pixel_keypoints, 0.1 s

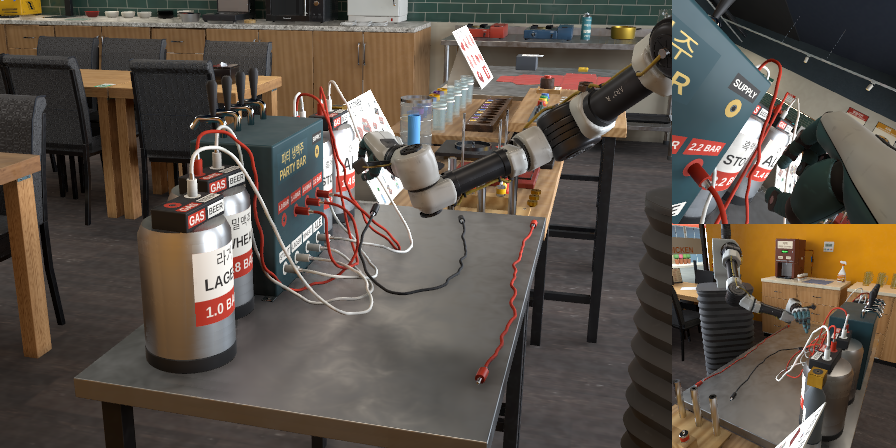R 58 -119 1793, -29 42 86, -20 -90 38, 12, tips 15 28 124, 15 65 125, 6 44 74, -10 40 66, -22 39 59. Base. Camera 630, 0 -95 -30

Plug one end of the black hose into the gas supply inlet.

R553393498539440502532416501t500500500i500500500m500500500r500500500l500500500 B500500500
